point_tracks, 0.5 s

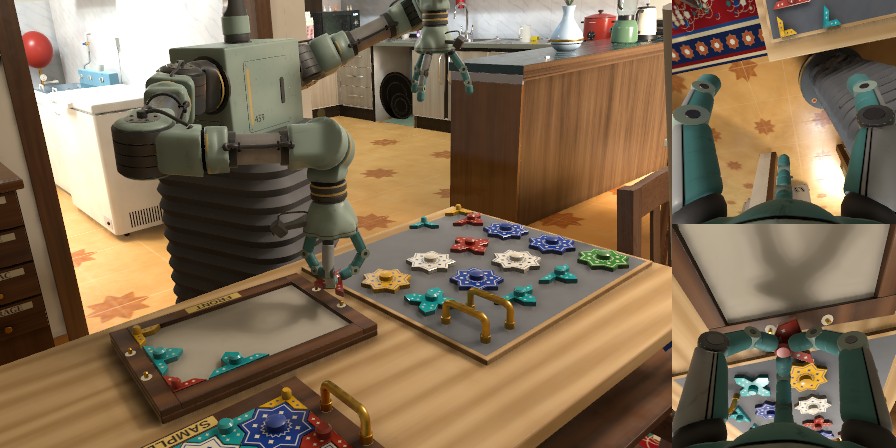R -3 99 1028, 6 94 34, 12 -35 93, 15, tips 0 -16 131, 13 7 131, -14 8 131. L 239 -322 1446, 5 94 34, -53 32 -79, 142, tips 0 82 147, 71 -41 147, -71 -41 147. Base. Camera 507, -6 -94 -34
0: (329.1, 214.6, 0.986)
1: (331.9, 284.9, 1.011)
2: (334.5, 276.0, 1.044)
3: (0.000, -0.016, 0.131)
4: (0.013, 0.007, 0.131)
5: (-0.014, 0.008, 0.131)
10: (434.0, 38.0, 1.405)
11: (419.9, 94.9, 1.382)
12: (446.6, 85.2, 1.510)
13: (0.000, 0.082, 0.147)
14: (0.071, -0.041, 0.147)
15: (-0.071, -0.041, 0.147)
base: (0.000, 0.000, 0.000)

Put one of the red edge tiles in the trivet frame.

0: (298.0, 236.3, 0.906)
1: (298.3, 309.0, 0.942)
2: (309.1, 304.9, 0.953)
3: (0.000, -0.012, 0.129)
4: (0.005, 0.005, 0.127)
5: (-0.008, 0.004, 0.127)
10: (434.0, 37.9, 1.405)
11: (419.9, 94.9, 1.382)
12: (446.6, 85.2, 1.510)
